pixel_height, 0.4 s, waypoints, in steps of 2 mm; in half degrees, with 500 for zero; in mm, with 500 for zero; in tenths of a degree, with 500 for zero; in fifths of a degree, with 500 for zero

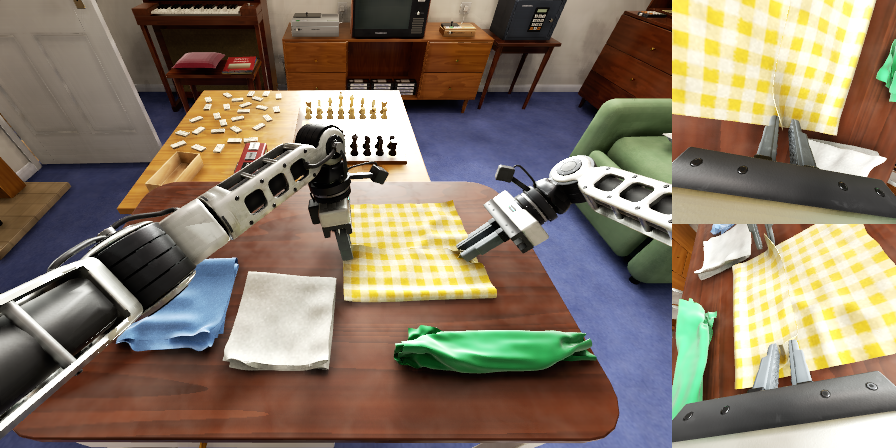R 250 453 373, -71 69 -15, -1 21 98, 15. L 20 450 371, 21 95 -21, 0 -21 -98, 15. Base. Head 0 46. Camera 1277, 0 72 70, 100 0 0

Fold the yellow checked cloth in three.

R466248413500500500500 L345248414 B500500500
